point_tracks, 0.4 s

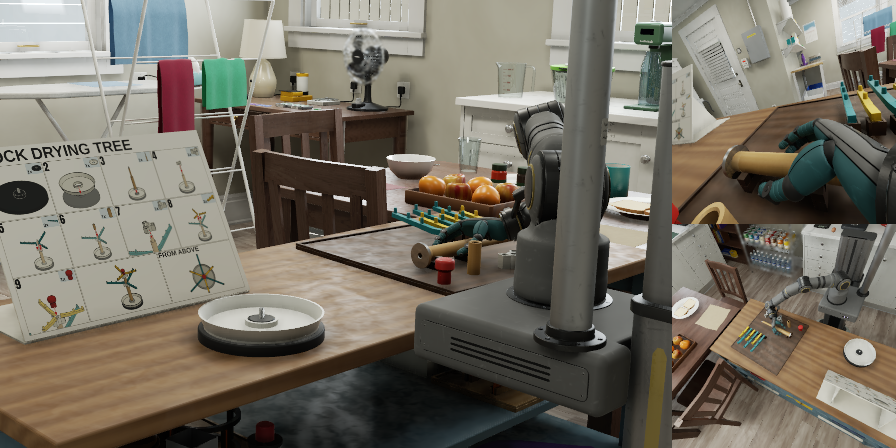R 216 46 1952, -69 55 -46, -64 -18 75, 49, tips 13 8 105, 18 70 105, 3 71 105. Base. Camera 495, 2 -98 -21
0: (488.3, 212.7, 2.007)
1: (462.3, 251.0, 1.926)
2: (435.9, 243.8, 1.977)
3: (0.013, 0.008, 0.105)
4: (0.018, 0.070, 0.105)
5: (0.003, 0.071, 0.105)
base: (0.000, 0.000, 0.000)

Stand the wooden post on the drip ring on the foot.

0: (488.1, 212.7, 2.007)
1: (459.0, 250.2, 1.932)
2: (438.6, 244.7, 1.971)
3: (0.013, 0.016, 0.105)
4: (0.018, 0.061, 0.106)
5: (0.003, 0.062, 0.105)
